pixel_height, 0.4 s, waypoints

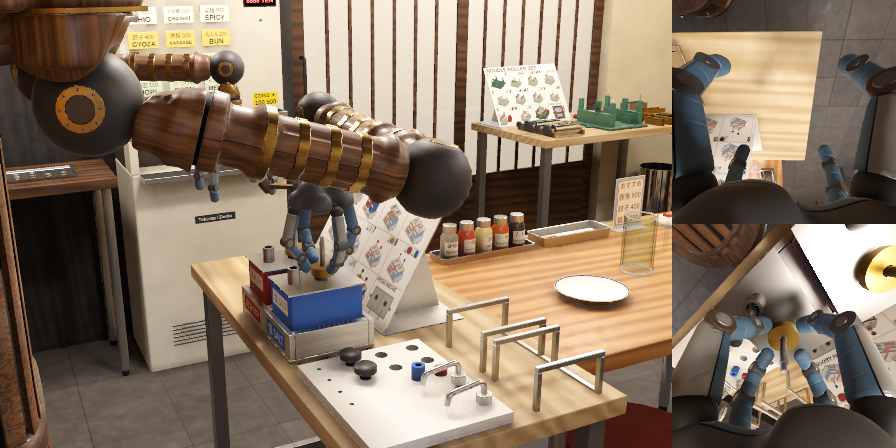R -36 492 1394, 0 100 0, 85 0 52, 52, tips 0 -35 179, 35 0 179, 0 36 178, -34 -1 178. L -255 445 1819, 1 100 -1, -93 1 36, 176, tips 0 98 179, 97 0 179, 0 -98 179, -98 0 179. Base. Camera 639, -1 29 96, 100 2 0

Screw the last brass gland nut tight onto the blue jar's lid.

R322259148500412500502t500499500i501500500m500501500r498501501 L234185194500500500501t500500500i500500500m501499500r500501500 B500500500
